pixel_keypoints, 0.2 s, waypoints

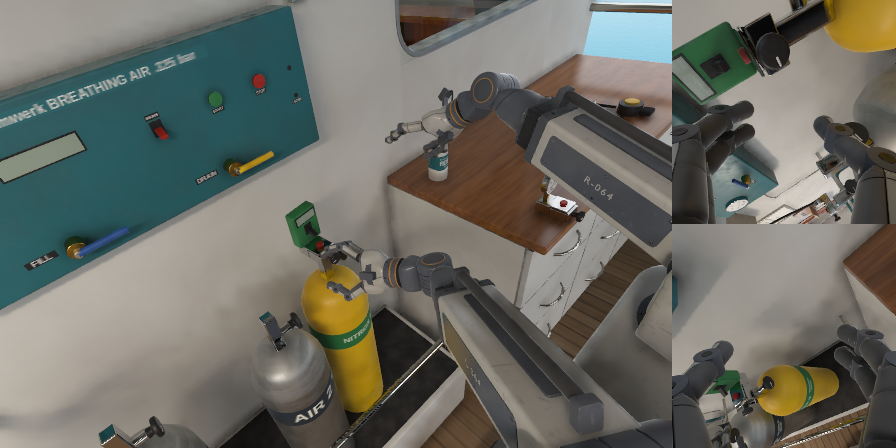R 177 -188 899, -46 22 86, 89 17 43, 93, tips 0 -56 146, 12 55 146, -12 55 147. L -11 101 840, -80 3 59, 11 99 9, 53, tips 0 36 145, 12 -35 146, -12 -35 146. Camera 715, -17 -76 -63

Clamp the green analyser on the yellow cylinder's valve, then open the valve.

R615340508558362507598386508t500500500i500501501m500501500 L552590540506583542510543535t500499500i500500500m500500500
